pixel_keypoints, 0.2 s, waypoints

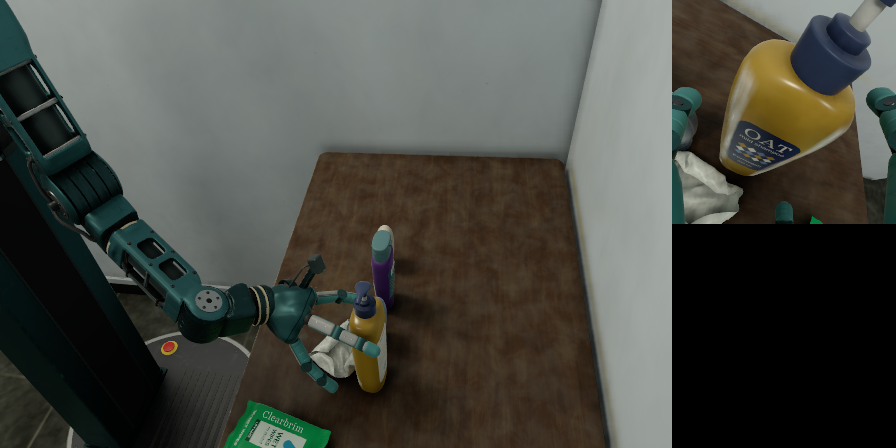R 31 190 884, 87 47 13, -27 69 -68, 148, tips 0 -84 153, 73 42 153, -73 42 153. Camera 872, -11 -72 -69

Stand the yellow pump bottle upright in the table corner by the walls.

R465631500543621500518753500i500500500m500500500
